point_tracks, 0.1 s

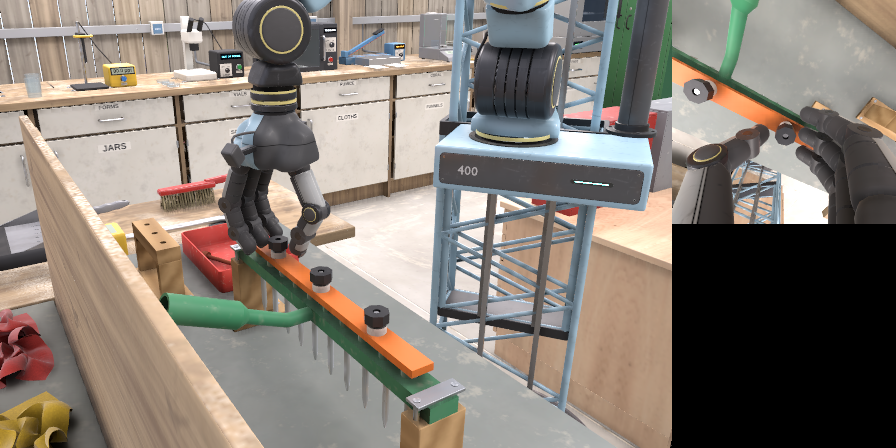R -80 17 841, 0 93 36, -85 -19 49, 39, tips 0 -32 176, 30 29 178, 0 30 179, -30 29 178. Camera 495, -1 -93 -36
0: (274.8, 151.4, 0.798)
1: (295.2, 239.2, 0.826)
2: (261.4, 230.9, 0.855)
3: (0.000, -0.032, 0.176)
4: (0.030, 0.029, 0.178)
5: (0.000, 0.030, 0.179)
6: (-0.030, 0.029, 0.178)

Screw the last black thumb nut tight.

0: (275.1, 151.5, 0.798)
1: (299.0, 236.2, 0.837)
2: (257.7, 234.1, 0.845)
3: (0.000, -0.033, 0.176)
5: (0.000, 0.030, 0.178)
6: (-0.030, 0.028, 0.178)
